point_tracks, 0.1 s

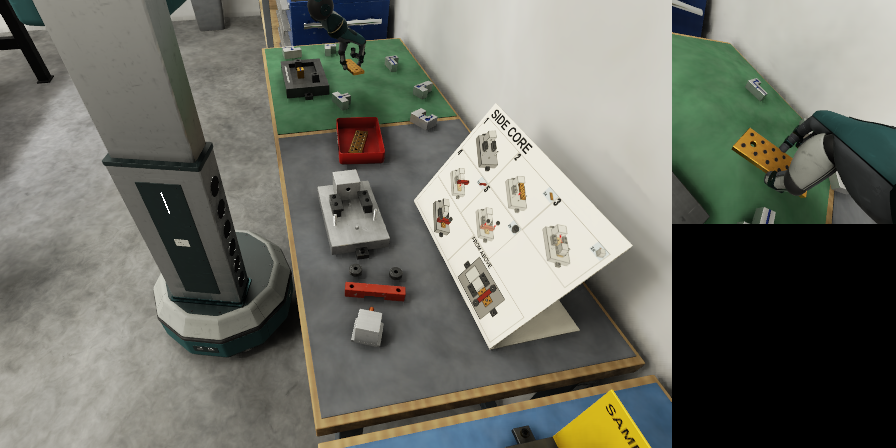R 55 -540 1353, 0 65 76, 94 -27 23, 21, tips 15 23 124, 16 72 125, 6 45 63. Base. Camera 710, 0 -69 -72
0: (352.6, 27.3, 1.262)
1: (345.7, 64.6, 1.349)
2: (356.9, 62.5, 1.358)
3: (0.015, 0.023, 0.124)
4: (0.016, 0.072, 0.125)
5: (0.006, 0.045, 0.063)
base: (0.000, 0.000, 0.000)

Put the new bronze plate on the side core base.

0: (341.3, 24.8, 1.240)
1: (336.9, 62.5, 1.328)
2: (344.1, 61.2, 1.334)
3: (0.017, 0.041, 0.120)
4: (0.018, 0.054, 0.121)
